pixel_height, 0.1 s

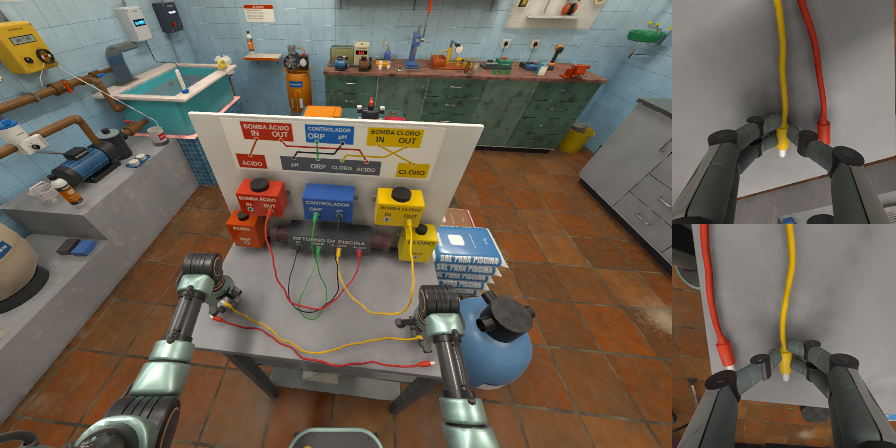R 245 742 255, 7 100 0, -9 0 100, 5, tips 0 -10 144, 12 10 146, -12 13 146. L -346 743 353, -6 100 3, -52 0 -86, 5, tips 0 11 144, 12 -10 145, -12 -13 146. Base. Head 0 46. Camera 762, 0 72 70, 100 0 0

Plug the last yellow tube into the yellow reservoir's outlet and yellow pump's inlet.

R420336039500500500495t500530480i500474486m500474487 L225303038500500500495t500470481i500524487m500526487 B500500500
